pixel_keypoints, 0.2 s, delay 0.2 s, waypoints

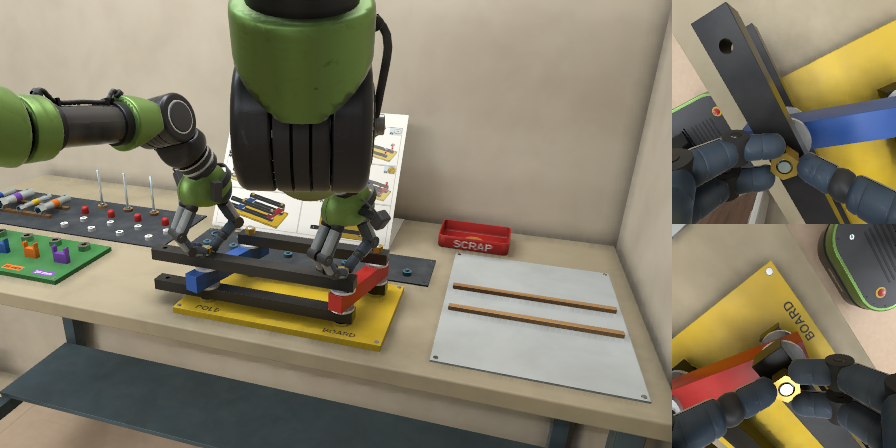R 11 79 872, -7 94 33, -74 18 -65, 8, tips 0 -13 128, 12 12 130, -12 12 130. L -219 48 936, -7 94 33, 75 -17 64, 10, tips 0 17 129, 12 -8 132, -12 -12 131. Base. Camera 496, 2 -93 -38

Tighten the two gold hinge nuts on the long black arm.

R512465499510571496501574503t500510495i500494496m500494496 L370438500376539496365542504t500492496i500505495m500507497 B499500500
